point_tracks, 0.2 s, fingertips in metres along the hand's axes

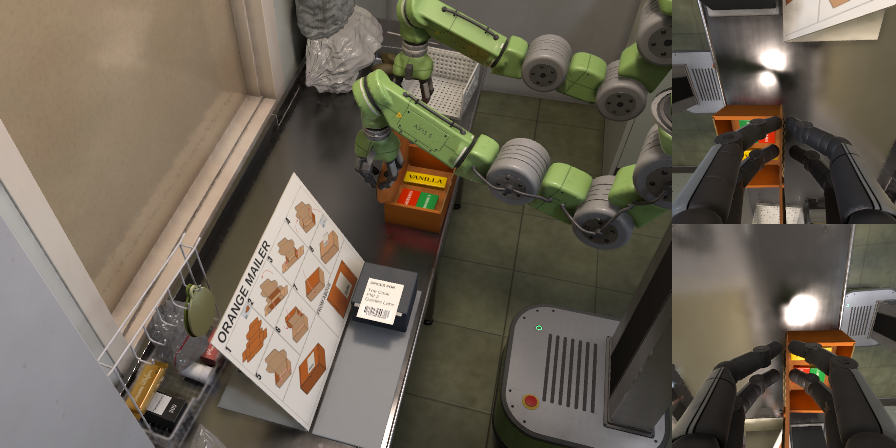R 185 -293 1612, 1 73 68, 94 22 -26, 6, tips 18 -9 147, 18 13 147, -18 13 147, -18 -13 147. L 97 -104 1450, 9 58 81, -94 -22 26, 1, tips 19 8 147, 18 -10 147, -18 -13 147, -18 14 146. Base. Camera 1998, -5 -66 -75
0: (412.7, 61.9, 1.530)
1: (404.2, 104.4, 1.615)
2: (414.3, 106.2, 1.608)
3 thumb: (0.018, -0.009, 0.147)
4 index: (0.018, 0.013, 0.147)
5 middle: (-0.018, 0.013, 0.147)
6 ring: (-0.018, -0.013, 0.147)
10: (376.7, 139.8, 1.353)
11: (373.9, 175.5, 1.453)
12: (383.0, 177.4, 1.448)
13 thumb: (0.019, 0.008, 0.147)
14 index: (0.018, -0.010, 0.147)
15 middle: (-0.018, -0.013, 0.147)
16 ring: (-0.018, 0.014, 0.146)
base: (0.000, 0.000, 0.000)

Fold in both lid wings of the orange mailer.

0: (414.6, 62.2, 1.529)
1: (407.1, 104.7, 1.613)
2: (414.7, 106.4, 1.608)
3 thumb: (0.018, -0.005, 0.147)
4 index: (0.018, 0.008, 0.147)
5 middle: (-0.018, 0.008, 0.147)
6 ring: (-0.018, -0.008, 0.147)
10: (378.5, 140.1, 1.352)
11: (375.5, 175.9, 1.452)
12: (384.2, 177.3, 1.447)
13 thumb: (0.019, 0.006, 0.147)
14 index: (0.018, -0.006, 0.146)
15 middle: (-0.018, -0.008, 0.147)
16 ring: (-0.018, 0.009, 0.146)
